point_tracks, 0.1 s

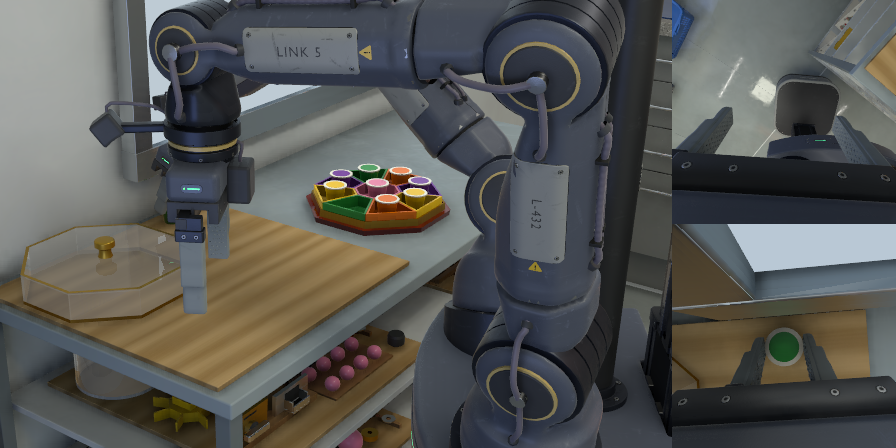R -274 -38 1768, -36 74 57, 56 -31 76, 40. L -123 46 1014, -1 92 39, 7 -39 92, 110. Base. Camera 705, 2 -92 -39
0: (191.2, 143.7, 1.699)
1: (158.5, 205.4, 1.745)
2: (183.0, 194.7, 1.790)
10: (202.3, 152.1, 0.968)
11: (218.5, 243.2, 1.074)
12: (193.2, 301.7, 0.955)
base: (0.000, 0.000, 0.000)

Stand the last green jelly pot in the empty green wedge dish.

0: (193.8, 139.8, 1.696)
1: (161.7, 201.3, 1.743)
2: (184.9, 191.3, 1.786)
